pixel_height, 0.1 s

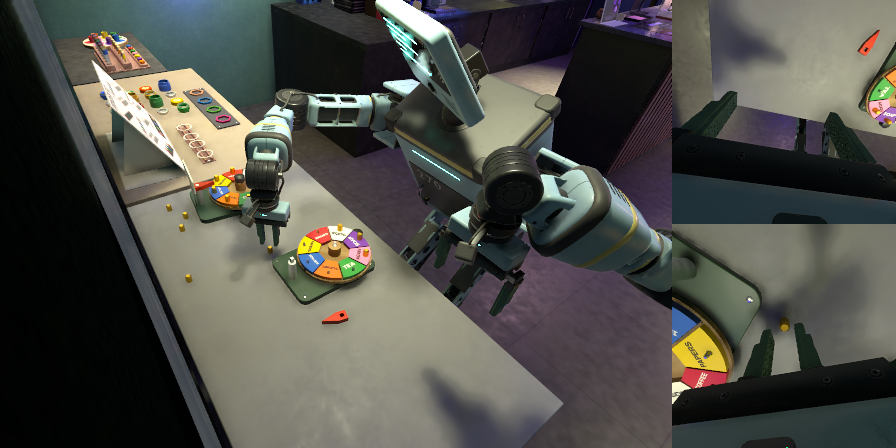R -147 694 728, 0 100 0, -99 0 15, 27. L 243 475 409, 0 100 0, -58 0 82, 110. Base. Camera 740, 3 65 76, 100 -5 0

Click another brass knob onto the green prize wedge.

R269242036 L466282265 B500500500
